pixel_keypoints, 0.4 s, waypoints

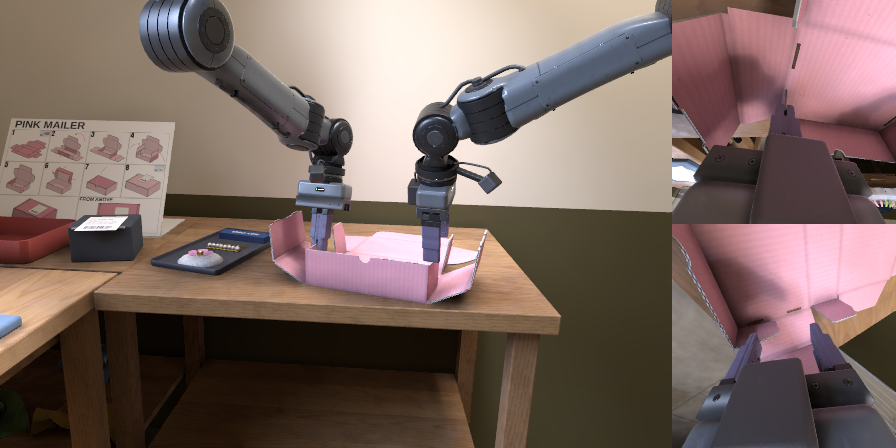R 176 32 896, 9 86 51, 34 -51 79, 71. L -32 43 973, -10 99 3, 93 10 -34, 2. Base. Camera 1130, 2 -97 -24

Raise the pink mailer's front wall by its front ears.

R599442502592556499603512503 L489441499487534503479533500 B500500500
